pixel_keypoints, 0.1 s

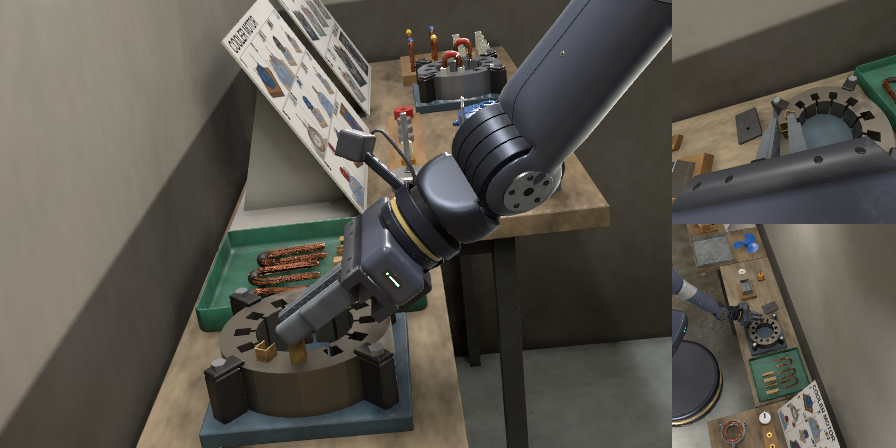R -35 83 740, -75 60 29, 4 -39 92, 13. Camera 446, -14 -92 -37

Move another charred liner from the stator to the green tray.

R564477487453614496455597480
